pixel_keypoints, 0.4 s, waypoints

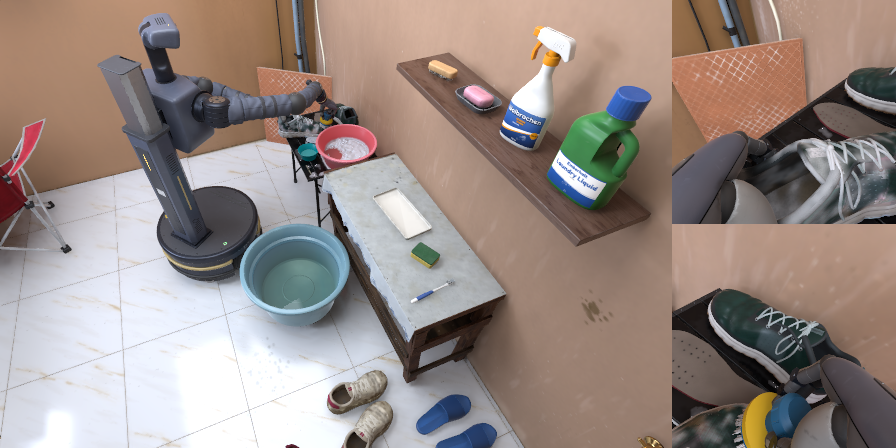R -52 -583 2163, -16 64 75, 86 -28 43, 22, tips 15 29 124, 24 65 124, 6 66 124, -10 43 56, -22 42 51. L -255 -557 2196, 47 58 66, -3 76 -65, 67, tips 15 -8 125, 20 -90 126, 3 -90 125, -13 -89 122, -27 -87 110. Base. Camera 1847, -1 -65 -76

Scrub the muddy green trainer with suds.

R489309499483338500488337497t503525491i498486495m500486494r500500500l501500500 L441324500452355503454343498t503460491i500520500m500513499r501508499l500499500 B500500500
